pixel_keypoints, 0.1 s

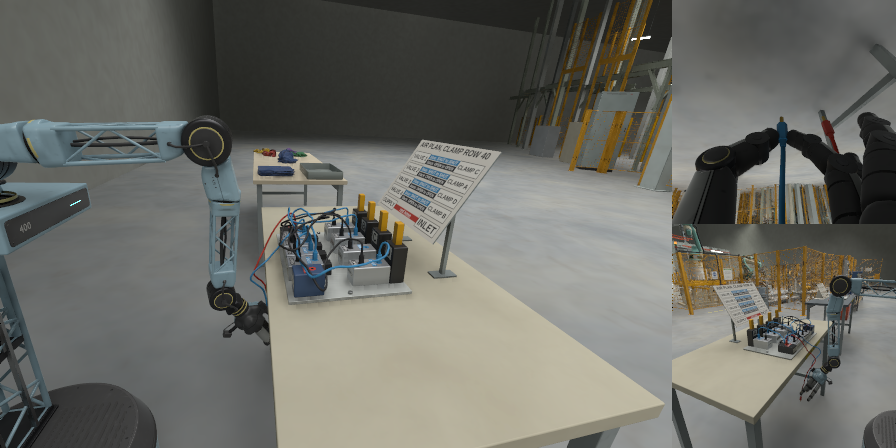R -234 403 1121, 44 68 58, -44 -41 80, 6, tips 0 -17 175, 30 100 175, 0 12 177, -30 94 176. Base. Camera 1309, 5 -94 -32

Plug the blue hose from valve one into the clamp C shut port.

R415639499435665503434661496t500531483i500500500m500454469r500501500 B500500500
